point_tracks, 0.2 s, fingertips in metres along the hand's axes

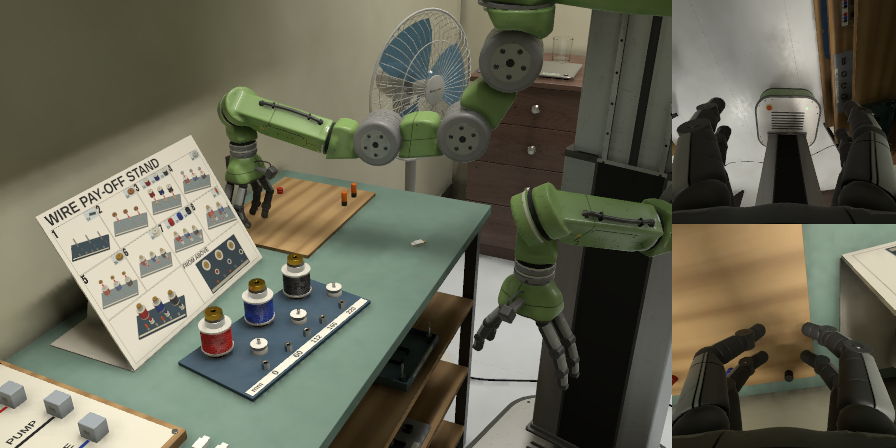R -195 -19 1602, 4 90 44, -59 38 -72, 40, tips 18 -28 146, 18 28 147, -18 28 147, -18 -28 147. L 302 211 1129, 3 89 45, -74 -28 61, 126, tips 18 74 147, 18 -74 147, -18 -74 147, -18 74 147. Base. Camera 748, -3 -89 -45
0: (244.1, 165.4, 1.549)
1: (257.8, 209.9, 1.624)
2: (240.1, 219.6, 1.581)
3 thumb: (0.018, -0.028, 0.146)
4 index: (0.018, 0.028, 0.147)
5 middle: (-0.018, 0.028, 0.147)
6 ring: (-0.018, -0.028, 0.147)
10: (530.9, 291.4, 1.075)
11: (483.9, 337.7, 1.173)
12: (566.6, 374.0, 1.084)
13 thumb: (0.018, 0.074, 0.147)
14 index: (0.018, -0.074, 0.147)
15 middle: (-0.018, -0.074, 0.147)
16 ring: (-0.018, 0.074, 0.147)
base: (0.000, 0.000, 0.000)

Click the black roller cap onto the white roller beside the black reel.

0: (229.6, 159.1, 1.565)
1: (243.2, 203.4, 1.640)
2: (225.4, 212.7, 1.598)
3 thumb: (0.018, -0.029, 0.146)
5 middle: (-0.018, 0.027, 0.147)
10: (530.7, 291.5, 1.075)
11: (483.8, 337.8, 1.173)
12: (566.5, 374.1, 1.084)
